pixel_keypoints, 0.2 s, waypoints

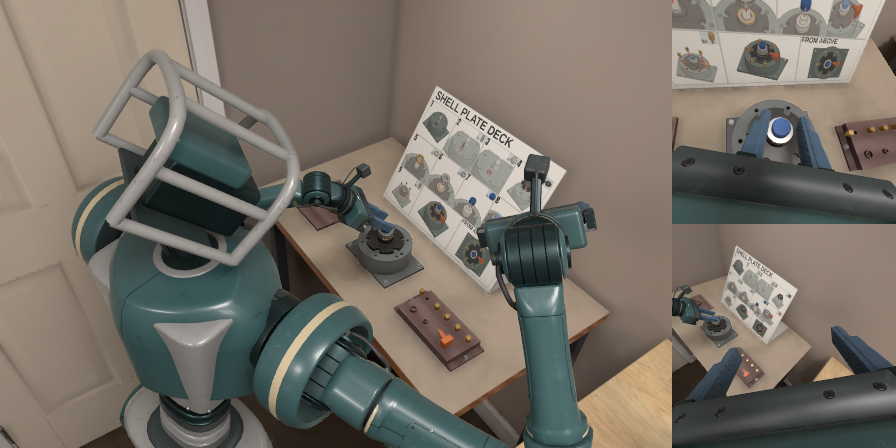R 276 -7 787, 33 -19 93, 91 -19 -36, 110. L 116 -7 1344, 75 33 57, 24 66 -71, 33. Base. Camera 1037, -1 -73 -68

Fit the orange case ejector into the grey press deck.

R696518500 L511469487553514479548489484 B500501501
